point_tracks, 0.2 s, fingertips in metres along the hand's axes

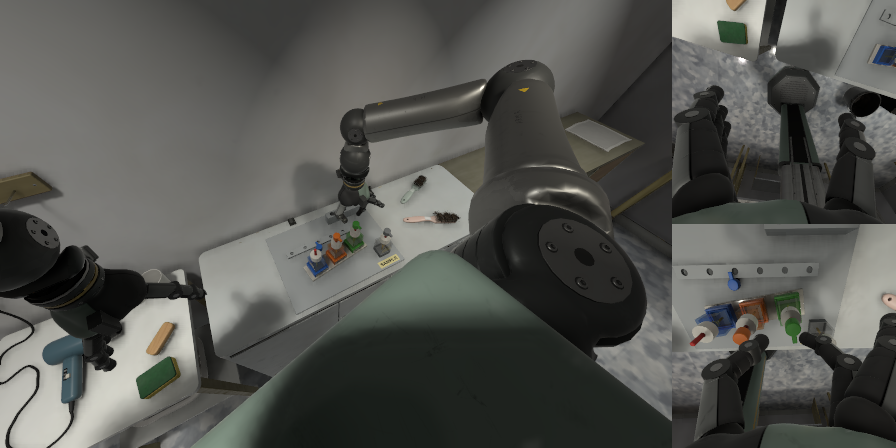R 52 -27 771, 2 58 82, 86 -43 28, 35, tips 0 -27 145, 23 101 130, 0 25 146, -23 102 129. L -309 164 402, 0 60 80, 78 -50 38, 126, tips 0 76 145, 23 -74 147, 0 -74 147, -23 -74 147. Base. Head -39 53. Camera 801, 0 -60 -80
0: (352.4, 188.9, 0.673)
1: (344.0, 218.2, 0.763)
2: (358.0, 211.1, 0.778)
3 thumb: (0.000, -0.027, 0.145)
4 index: (0.023, 0.101, 0.130)
5 middle: (0.000, 0.025, 0.146)
6 ring: (-0.023, 0.102, 0.129)
10: (95.0, 294.0, 0.306)
11: (195.5, 293.1, 0.429)
12: (102.9, 350.0, 0.374)
13 thumb: (0.000, 0.076, 0.145)
14 index: (0.023, -0.074, 0.147)
15 middle: (0.000, -0.074, 0.147)
16 ring: (-0.023, -0.074, 0.147)
base: (0.000, 0.000, 0.000)
head: (-0.680, 0.926)

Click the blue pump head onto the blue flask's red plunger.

0: (337.7, 180.5, 0.644)
1: (331.1, 212.3, 0.734)
2: (345.7, 204.7, 0.750)
3 thumb: (0.000, -0.027, 0.144)
4 index: (0.023, 0.102, 0.130)
5 middle: (0.000, 0.026, 0.146)
10: (94.7, 294.0, 0.306)
11: (195.2, 293.0, 0.430)
12: (102.8, 349.9, 0.375)
